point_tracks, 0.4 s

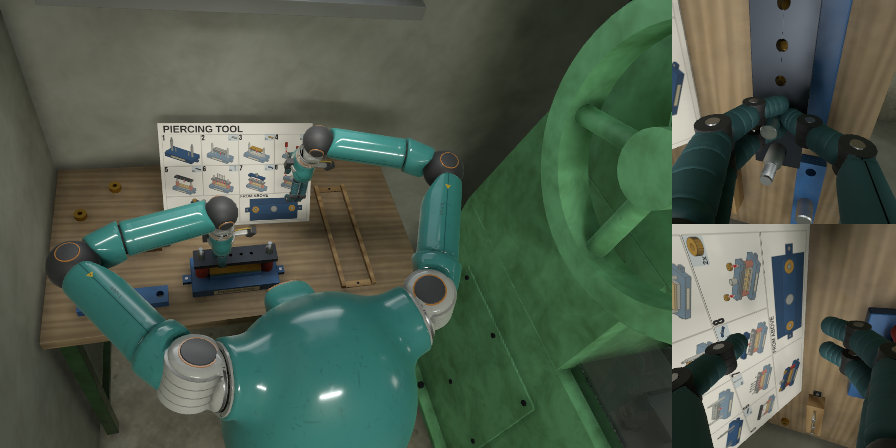R -124 -111 1380, -35 34 87, 15 94 -31, 60, tips 0 -39 145, 12 38 147, -12 38 146. L -294 78 1294, -21 44 87, 19 90 -40, 0, tips 0 6 144, 12 -4 145, -12 -4 145. Base. Camera 1216, 18 -62 -77
0: (302.4, 162.2, 1.275)
1: (287.4, 168.5, 1.392)
2: (291.1, 195.6, 1.367)
3: (0.000, -0.039, 0.145)
4: (0.012, 0.038, 0.147)
5: (-0.012, 0.038, 0.146)
10: (219.8, 234.1, 1.189)
11: (219.7, 257.5, 1.290)
12: (218.9, 250.2, 1.298)
13: (0.000, 0.006, 0.144)
14: (0.012, -0.004, 0.145)
15: (-0.012, -0.004, 0.145)
base: (0.000, 0.000, 0.000)

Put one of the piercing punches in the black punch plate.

0: (302.4, 162.2, 1.275)
1: (287.4, 168.3, 1.392)
2: (291.1, 195.7, 1.367)
3: (0.000, -0.040, 0.145)
4: (0.012, 0.039, 0.147)
5: (-0.012, 0.039, 0.146)
10: (220.2, 235.9, 1.188)
11: (219.8, 257.9, 1.290)
12: (219.0, 250.5, 1.298)
13: (0.000, 0.005, 0.143)
14: (0.012, -0.003, 0.145)
